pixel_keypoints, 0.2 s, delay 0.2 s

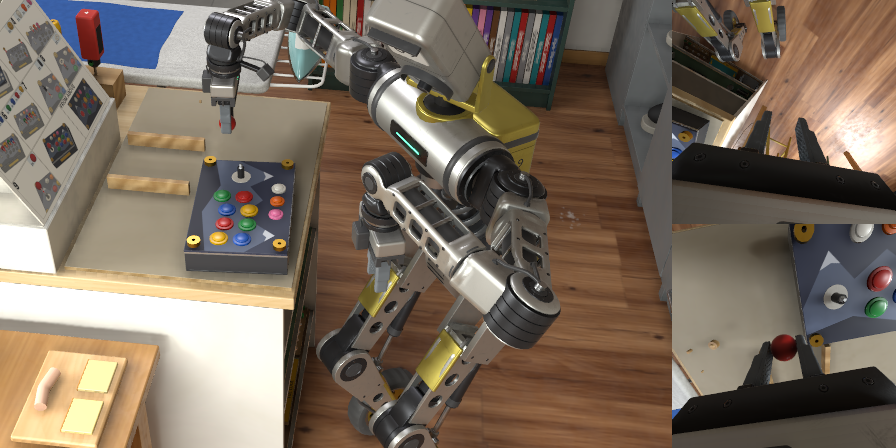R -222 -209 1891, -4 76 65, -1 65 -76, 33. L 69 86 1529, -4 76 65, 22 64 -74, 34. Base. Camera 2071, 4 -76 -65

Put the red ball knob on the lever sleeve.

R399290463395361460407374468 L545493500 B500500500
